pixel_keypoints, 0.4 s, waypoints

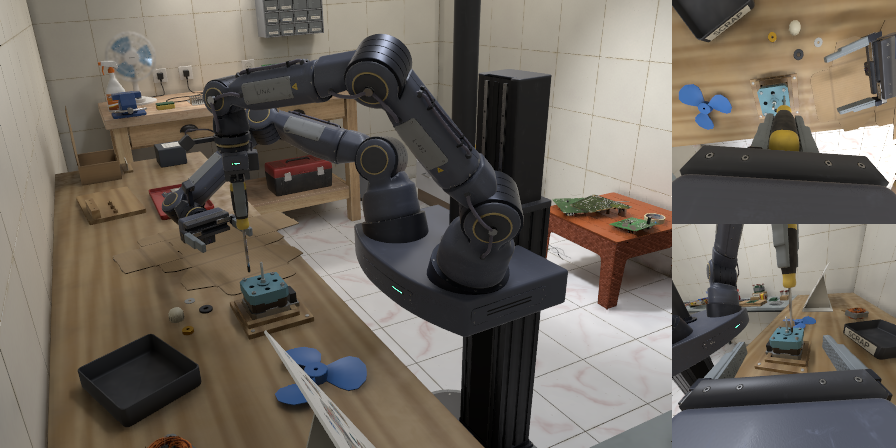R -251 33 1289, 65 33 -69, -76 29 -59, 110. L -193 -34 1150, 5 92 38, -21 -36 91, 29. Base. Camera 640, -5 -92 -38

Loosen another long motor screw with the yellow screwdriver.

R364495500 L406385507418468493410472520 B500500500
